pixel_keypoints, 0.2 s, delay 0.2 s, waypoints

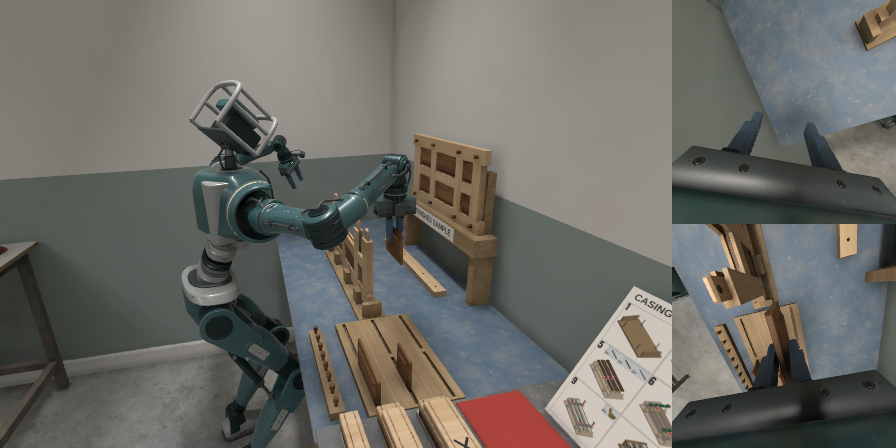R 168 40 1097, 3 95 32, 98 -10 19, 15. L -184 -198 1807, 33 76 56, -40 65 -65, 59. Base. Camera 692, -3 -94 -33

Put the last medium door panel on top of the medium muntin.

R549447545546506546553504544 L450404500457444501464429500 B500500500
